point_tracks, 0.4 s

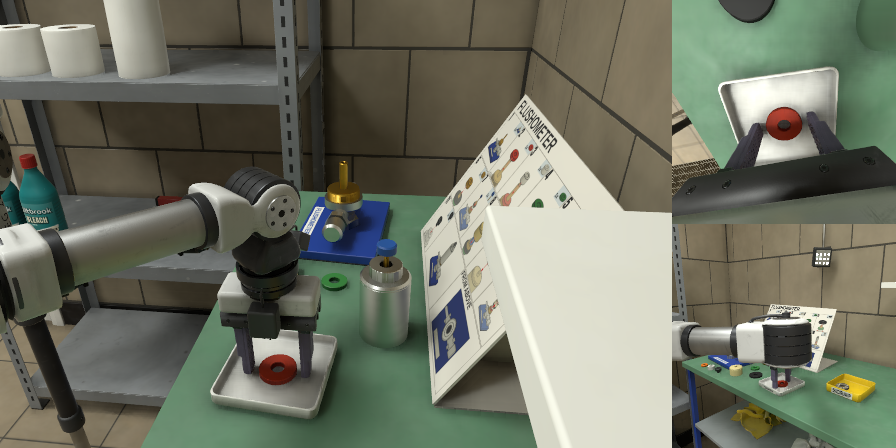R -74 175 647, 2 88 47, 99 3 -11, 62. Base. Camera 477, -1 -88 -47
0: (268.3, 283.3, 0.591)
1: (244.3, 360.5, 0.651)
2: (308.6, 364.6, 0.642)
base: (0.000, 0.000, 0.000)

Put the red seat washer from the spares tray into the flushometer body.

0: (268.4, 283.2, 0.590)
1: (246.7, 360.6, 0.651)
2: (306.2, 364.4, 0.643)
